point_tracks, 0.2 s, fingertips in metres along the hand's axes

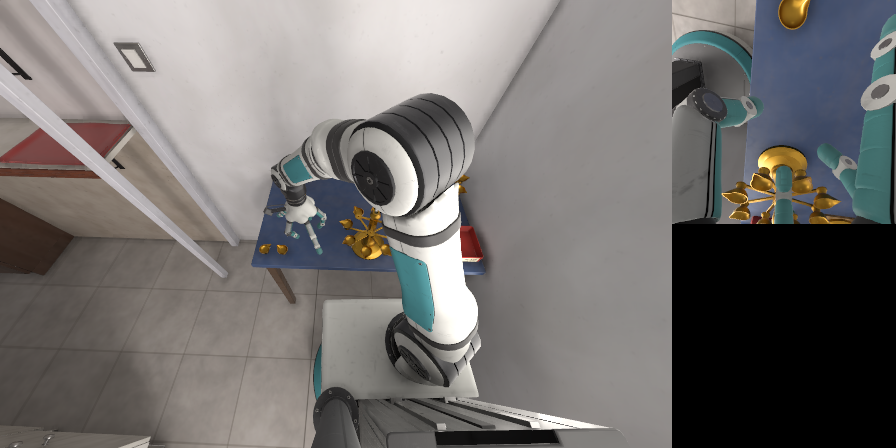R -104 12 790, 8 57 82, 71 -61 35, 72, tips 0 -44 147, 110 -35 132, 26 35 147, -26 35 147, -111 -36 131. Base. Camera 845, 0 -55 -84
0: (298.1, 204.8, 0.692)
1: (295.5, 234.5, 0.774)
2: (315.1, 218.5, 0.806)
3 thumb: (0.000, -0.044, 0.147)
4 index: (0.110, -0.035, 0.132)
5 middle: (0.026, 0.035, 0.147)
6 ring: (-0.026, 0.035, 0.147)
7 little: (-0.111, -0.036, 0.131)
base: (0.000, 0.000, 0.000)

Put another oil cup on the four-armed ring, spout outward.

0: (285.7, 211.4, 0.715)
1: (284.3, 239.3, 0.798)
2: (304.0, 223.6, 0.829)
3 thumb: (0.000, -0.043, 0.147)
4 index: (0.114, -0.036, 0.128)
5 middle: (0.025, 0.035, 0.147)
7 little: (-0.113, -0.037, 0.129)
